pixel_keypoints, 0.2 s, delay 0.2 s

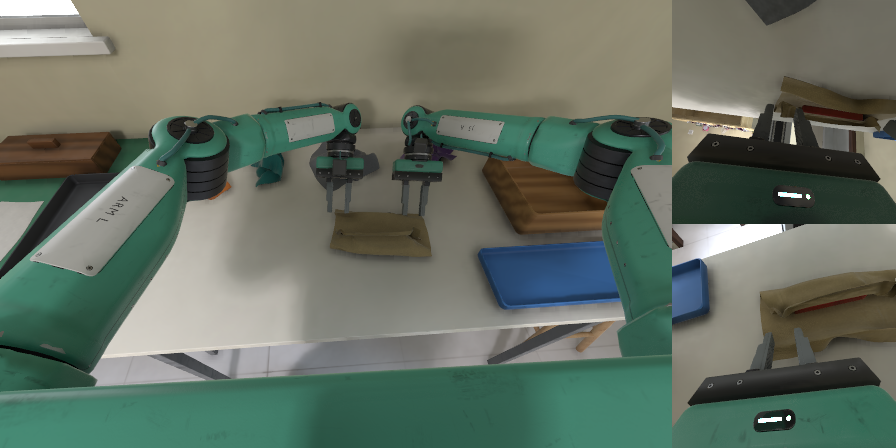R 191 -33 692, -5 99 11, -100 -6 4, 31. L 6 -40 691, -4 99 12, 100 5 -4, 30. Head -3 53. Camera 572, 0 -60 -80

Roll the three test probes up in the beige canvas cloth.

R581401493586477499565475499 L503397492511472498491471498
